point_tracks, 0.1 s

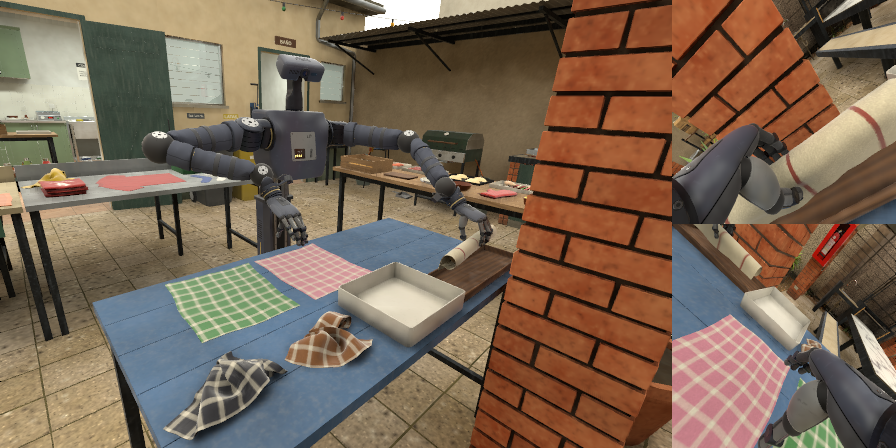R -145 43 1095, 1 96 28, 79 16 -60, 96, tips 15 -12 123, 21 106 124, 4 107 125, -12 107 122, -28 104 102. L 485 62 1184, 12 98 15, -68 -3 73, 43, tips 17 -13 125, 22 -71 126, 4 -71 126, -12 -70 121, -28 -65 109. Base. Camera 529, 4 -95 -32
0: (288.2, 199.8, 1.061)
1: (277.9, 233.0, 1.129)
2: (303.3, 239.6, 1.060)
3: (0.015, -0.012, 0.123)
4: (0.021, 0.106, 0.124)
5: (0.004, 0.107, 0.125)
6: (-0.012, 0.107, 0.122)
7: (-0.028, 0.104, 0.102)
10: (471.5, 206.9, 1.166)
11: (465.0, 240.2, 1.207)
12: (482.6, 241.4, 1.161)
13: (0.017, -0.013, 0.125)
14: (0.022, -0.071, 0.126)
15: (0.004, -0.071, 0.126)
16: (-0.012, -0.070, 0.121)
17: (-0.028, -0.065, 0.109)
base: (0.000, 0.000, 0.000)

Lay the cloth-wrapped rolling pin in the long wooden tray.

0: (288.1, 199.7, 1.062)
1: (277.8, 232.9, 1.130)
2: (303.2, 239.5, 1.060)
10: (471.8, 206.8, 1.165)
11: (467.3, 240.2, 1.200)
12: (480.8, 241.2, 1.165)
13: (0.018, -0.047, 0.117)
14: (0.021, -0.053, 0.121)
15: (0.004, -0.060, 0.123)
16: (-0.012, -0.068, 0.121)
17: (-0.028, -0.065, 0.110)
